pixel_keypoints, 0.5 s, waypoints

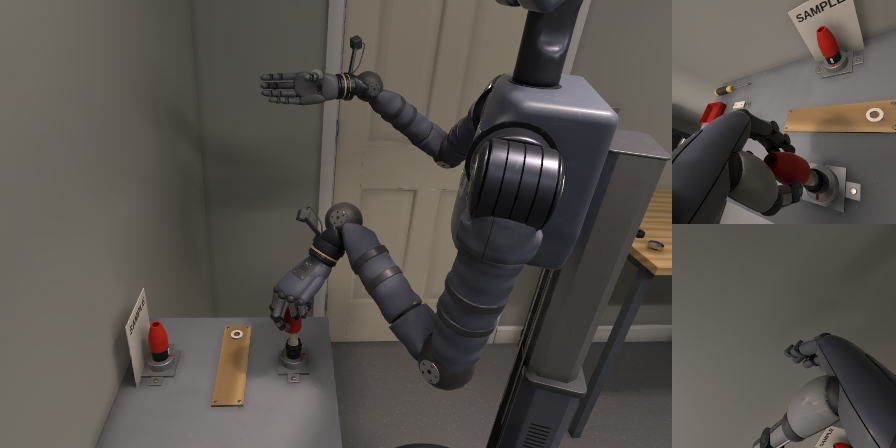R -110 -321 1055, -51 22 -83, -86 -11 50, 96, tips 15 -12 123, 21 106 124, 4 106 125, -13 107 122, -28 104 102. L -87 187 948, -7 88 48, 75 -27 61, 29, tips 15 -22 124, 24 -67 125, 6 -67 125, -10 -42 56, -22 -42 51. Base. Camera 741, 6 -88 -47

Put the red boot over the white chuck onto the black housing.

R479286499471281499429285499 L459565504464634499451645507t502484496i499508498m500508497r499499500l500500500 B500500500
